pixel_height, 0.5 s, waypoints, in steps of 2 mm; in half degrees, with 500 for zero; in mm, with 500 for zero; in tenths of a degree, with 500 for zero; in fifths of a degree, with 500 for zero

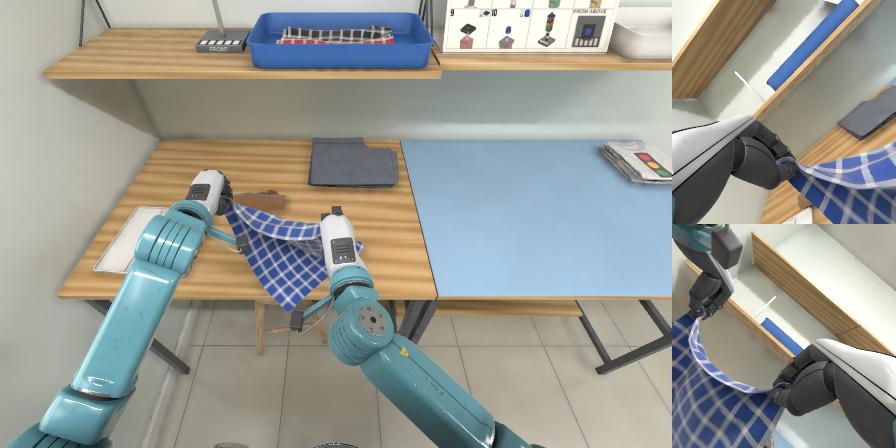R -11 433 369, -10 63 77, -8 -78 63, 0, tips 16 41 122, 20 54 124, 4 53 123. L -226 433 446, -5 83 55, 7 55 -83, 0, tips 15 -43 123, 21 -54 125, 4 -53 124. Base. Head 0 49. Camera 1454, 0 75 66, 100 0 0

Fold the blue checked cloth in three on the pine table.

R345207531487504499500t501508497i500494497m500499500 L230186531497503500500t501491496i499508497m500501499 B500500500 E500499
